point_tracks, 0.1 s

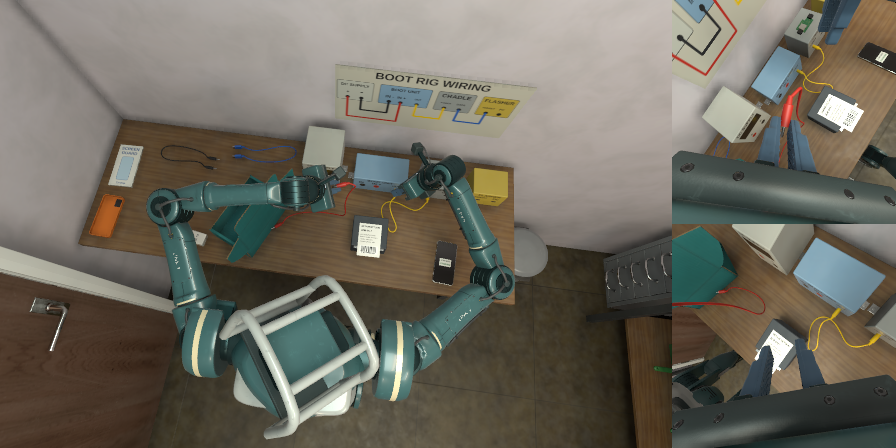R 186 -100 1116, -42 14 90, 73 -54 42, 28. L -2 -103 1050, 43 -15 89, 24 97 4, 10. Base. Camera 1322, 0 -32 -95
0: (425.0, 178.5, 1.008)
1: (393.5, 192.6, 1.106)
2: (404.4, 184.2, 1.126)
10: (313.1, 188.2, 0.943)
11: (335.6, 190.8, 1.051)
12: (332.9, 179.9, 1.050)
base: (0.000, 0.000, 0.000)

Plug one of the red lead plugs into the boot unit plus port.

0: (414.6, 167.6, 0.973)
1: (382.4, 189.5, 1.061)
2: (391.0, 179.4, 1.087)
10: (315.2, 200.9, 0.963)
11: (336.2, 193.7, 1.068)
12: (335.2, 186.7, 1.063)
